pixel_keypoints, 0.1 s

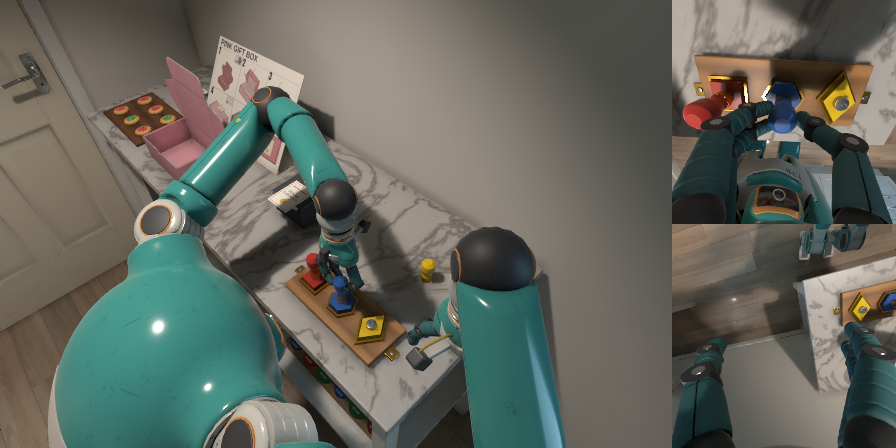R 158 200 575, 5 69 72, -52 -60 61, 126, tips 0 -75 146, 12 74 147, -12 74 147. L 11 121 907, 5 69 72, 67 51 -54, 22, tips 0 20 145, 12 -19 147, -12 -19 146. Base. Camera 1702, -6 -69 -72

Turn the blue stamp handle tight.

R633653500i500500500m500500500 L502528501505593503502578499t500486495i500512496m500510497 B500500500
